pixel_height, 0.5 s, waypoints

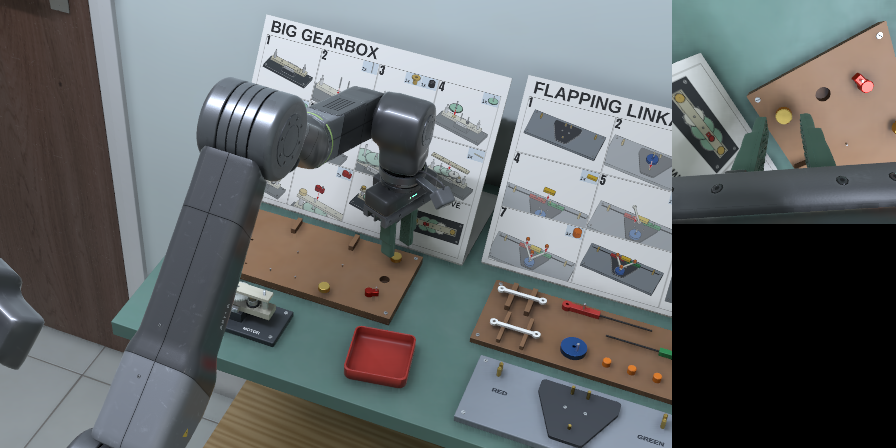R 119 1141 1297, 0 100 0, -72 0 -69, 30. Base. Camera 1195, 1 65 76, 100 -2 0

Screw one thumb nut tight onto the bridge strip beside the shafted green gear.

R395252030500500500500 B500500500
